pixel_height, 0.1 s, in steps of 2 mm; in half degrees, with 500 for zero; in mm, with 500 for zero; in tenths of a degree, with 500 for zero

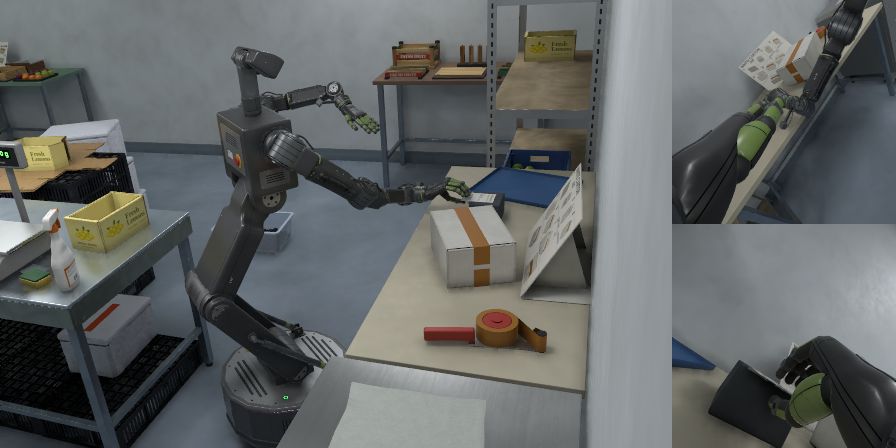R 383 969 2208, 84 45 -31, 42 -89 -16, 23, tips 15 28 124, 21 66 125, 4 67 125, -12 67 121, -28 69 109. L 13 816 2532, 13 97 -19, -60 22 77, 30, tips 55 -104 74, 27 -144 97, 4 -154 102, -18 -145 98, -40 -123 85. Base. Camera 1845, -4 42 90, 100 9 0

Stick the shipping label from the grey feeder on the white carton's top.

R465196438500500500501t500500500i500500500m500500500l500500500 L357137515500500500501t501500500i500500500m500500500r500500500l500500500 B500500500
